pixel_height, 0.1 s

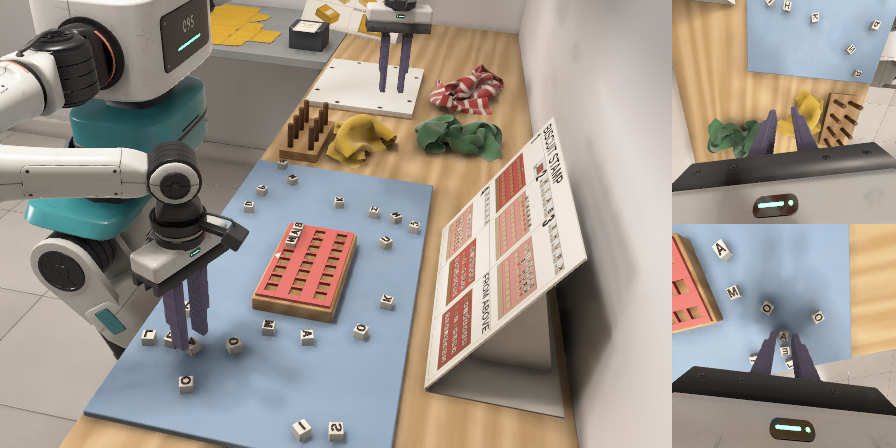R -175 616 643, 0 100 0, -55 0 -84, 27. L 144 463 1256, 0 100 0, -100 0 -4, 27. Base. Camera 664, 3 55 84, 100 -5 0

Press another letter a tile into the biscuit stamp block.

R190337036500500500500 L391085202 B500500500
